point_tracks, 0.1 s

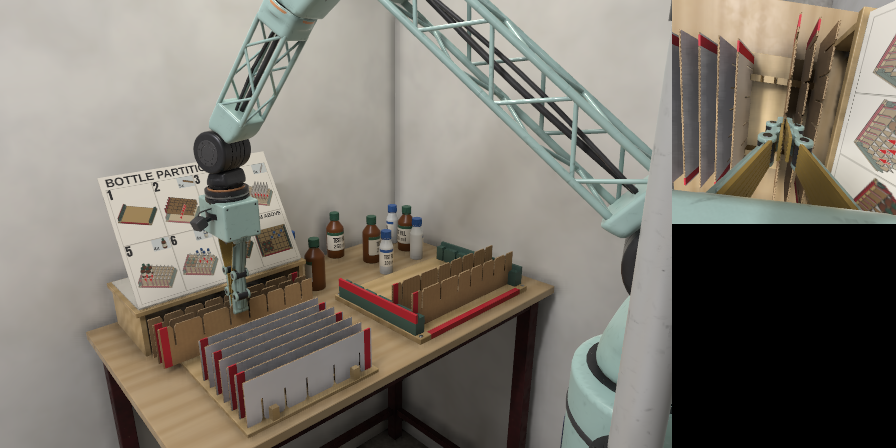R -215 172 1159, 4 95 31, -61 -23 76, 1. Camera 620, -4 -95 -31
0: (232.2, 250.3, 1.122)
1: (239.8, 302.7, 1.151)
2: (235.2, 299.4, 1.167)

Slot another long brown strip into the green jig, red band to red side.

0: (231.5, 242.8, 1.116)
1: (239.0, 295.6, 1.146)
2: (234.7, 292.6, 1.161)
